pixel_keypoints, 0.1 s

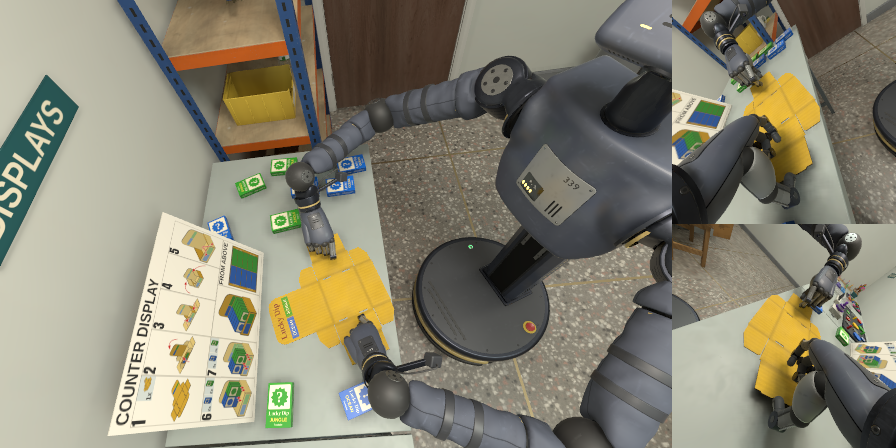R -21 64 904, 12 54 83, 30 78 -55, 32, tips 16 14 108, 16 79 109, 6 43 75, -10 40 66, -21 39 60. L 83 287 768, 9 44 89, 37 82 -44, 33, tips 16 -13 108, 16 -79 109, 6 -43 75, -10 -40 66, -21 -39 59. Base. Camera 829, -11 -49 -87

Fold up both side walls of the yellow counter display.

R495490504499516501502535506t500503499i500501500m500500500r500500500l500500500 L532658505535682507529654502t499497499i500500500m500500500r500500500l500500500 B500500500
